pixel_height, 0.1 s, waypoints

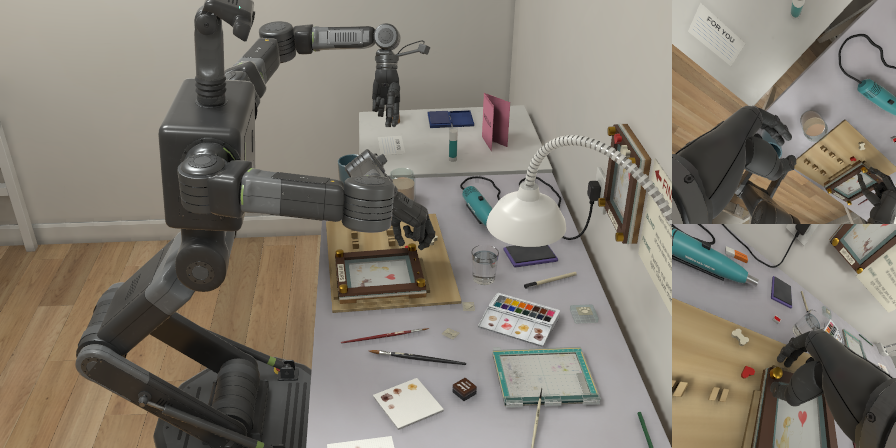R 123 1055 1605, 0 100 -1, 98 0 -22, 32, tips 15 23 124, 24 70 125, 6 70 126, -10 41 66, -22 39 60. L 98 915 2006, -12 47 -88, -6 -88 -46, 23, tips 15 -27 124, 24 -66 125, 6 -66 125, -10 -40 66, -21 -39 59. Base. Camera 1117, -3 53 85, 100 5 0

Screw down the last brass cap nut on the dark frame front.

R411241062500441501501t500500500i500500500m500500500r500500500l500500500 L390117201500499500501t500500500m500500500r500500499l499500499 B499500500
